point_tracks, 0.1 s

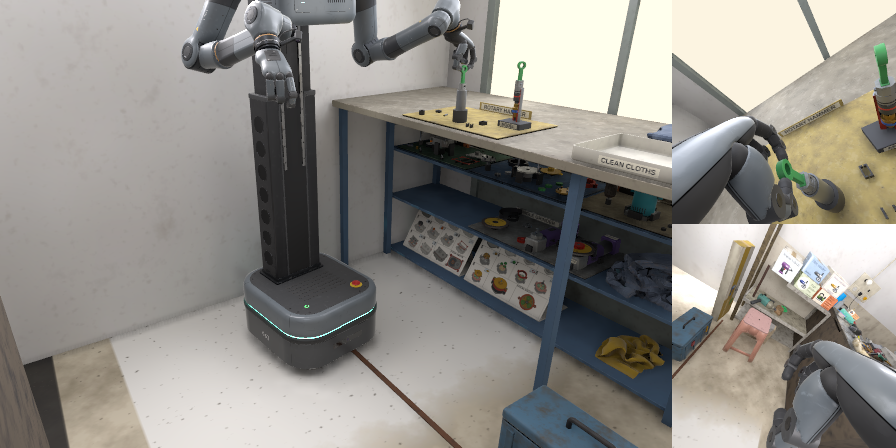R -128 -282 1214, 2 91 41, 31 38 -87, 22, tips 17 19 107, 26 73 109, 6 44 75, -13 40 66. L 430 -520 1710, 2 91 41, -68 31 -66, 10, tips 17 -27 107, 25 -63 109, 6 -44 66, -13 -42 58. Base. Camera 1242, -2 -92 -40
0: (278.7, 53.9, 1.165)
1: (279.9, 104.6, 1.233)
2: (283.7, 107.7, 1.196)
3: (0.017, 0.019, 0.107)
4: (0.026, 0.073, 0.109)
5: (0.006, 0.044, 0.075)
6: (-0.013, 0.040, 0.066)
10: (464.8, 32.3, 1.660)
11: (459.3, 70.5, 1.700)
12: (463.8, 69.5, 1.720)
13: (0.017, -0.027, 0.107)
14: (0.025, -0.063, 0.109)
15: (0.006, -0.044, 0.066)
16: (-0.013, -0.042, 0.058)
base: (0.000, 0.000, 0.000)

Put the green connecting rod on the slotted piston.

0: (279.1, 54.0, 1.165)
1: (280.2, 104.7, 1.233)
2: (284.1, 107.9, 1.195)
3: (0.017, 0.018, 0.107)
10: (465.1, 32.4, 1.660)
11: (459.8, 70.5, 1.701)
12: (463.8, 69.7, 1.718)
13: (0.018, -0.029, 0.106)
14: (0.025, -0.059, 0.108)
16: (-0.013, -0.041, 0.059)
